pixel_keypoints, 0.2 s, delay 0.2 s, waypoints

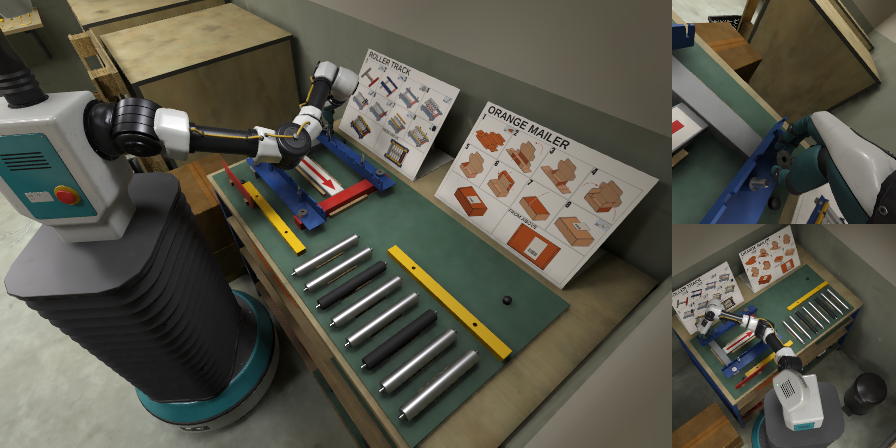R -38 -340 1261, 9 67 74, -70 -49 52, 20, tips 15 29 124, 24 62 125, 6 65 125, -11 43 56, -22 42 51. Base. Camera 757, -6 -68 -73

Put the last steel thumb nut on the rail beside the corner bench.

R485312505491360507487356501t501506499i499497499m500497499r500500500l501499500 B500500500
